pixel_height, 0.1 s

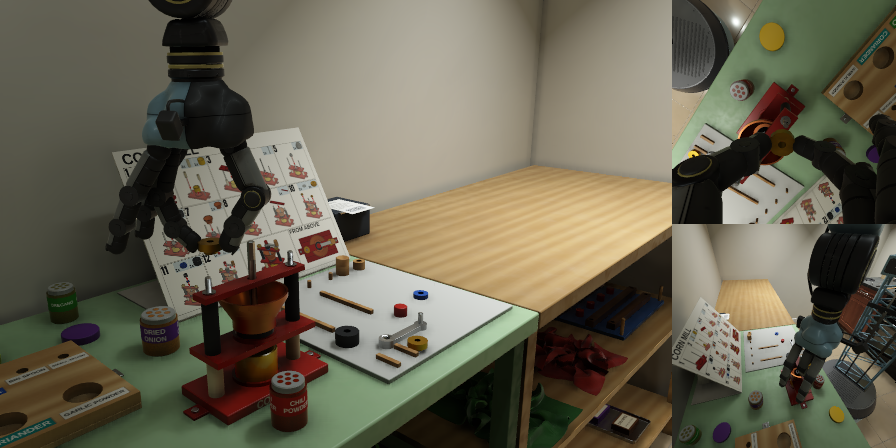R -151 208 678, 0 100 0, -99 0 16, 22, tips 0 -26 175, 30 99 175, 0 19 177, -30 95 176. Camera 431, 0 28 96, 100 1 0

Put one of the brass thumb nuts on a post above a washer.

R204240215500499500486t500514495i500500500m500481493r500500500
